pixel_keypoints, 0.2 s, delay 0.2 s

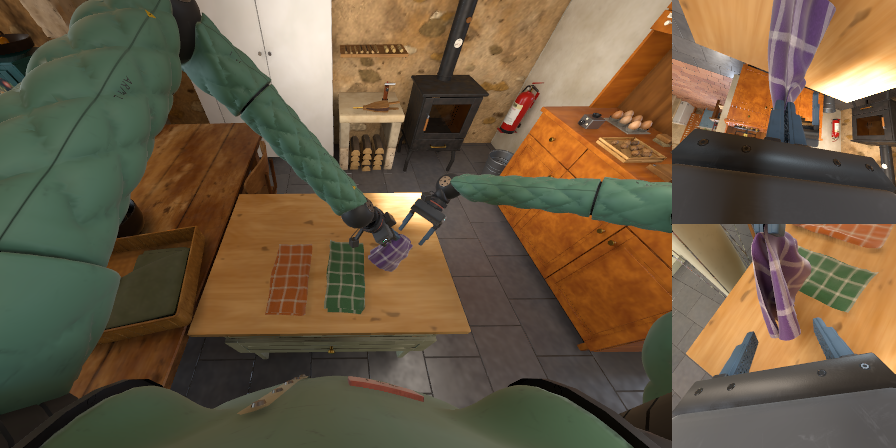R 273 39 830, -55 81 23, -66 -58 48, 78. L 192 38 746, 65 34 68, -25 -75 61, 3. Base. Head 0 50. Camera 1607, 0 -64 -77

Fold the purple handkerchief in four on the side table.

R590477512582529512561510500 L538497500555510504560522496 B500500500
